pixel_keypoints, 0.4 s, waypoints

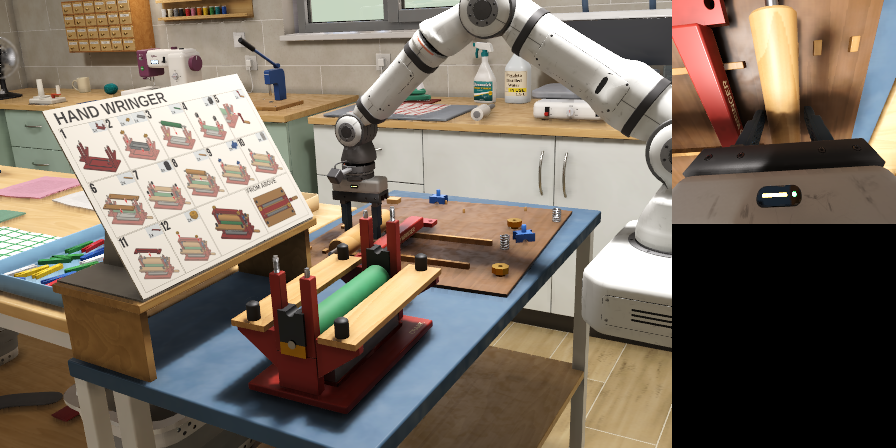R 57 16 1573, 7 95 30, -87 -9 48, 57. Base. Camera 528, -6 -95 -30

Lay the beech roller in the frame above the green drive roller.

R522430500530511508520509492 B500500501
